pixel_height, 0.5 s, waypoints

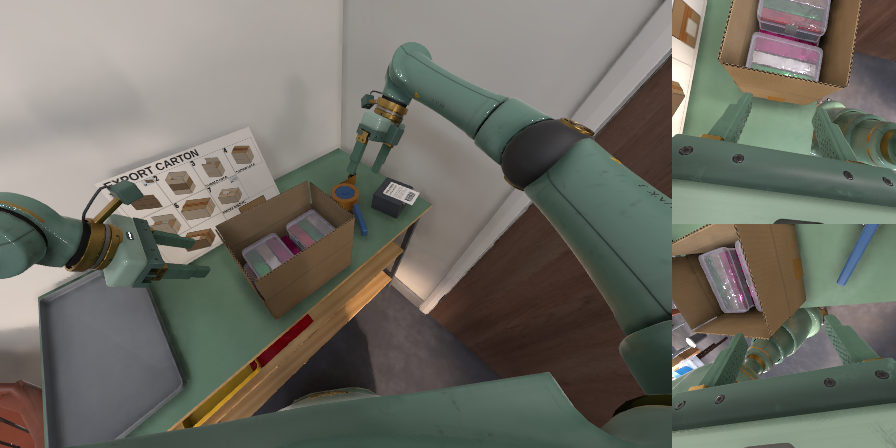R 71 334 459, -34 90 -27, 68 43 60, 90. L -267 360 222, 44 82 38, 64 1 -77, 70. Base. Head -7 50. Camera 634, 0 77 64, 100 0 0

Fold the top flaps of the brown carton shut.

R352172300500501500520 L199260255500500500500 B500500500 E501500
